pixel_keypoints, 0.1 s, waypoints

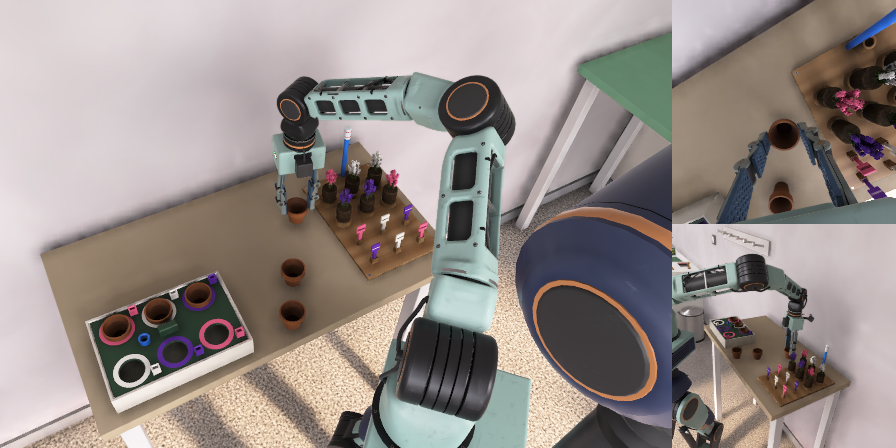R -86 -48 1261, -8 63 77, 95 -18 25, 50. Base. Camera 1018, 7 -63 -77

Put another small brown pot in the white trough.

R447415453432479457461472456 B500500500
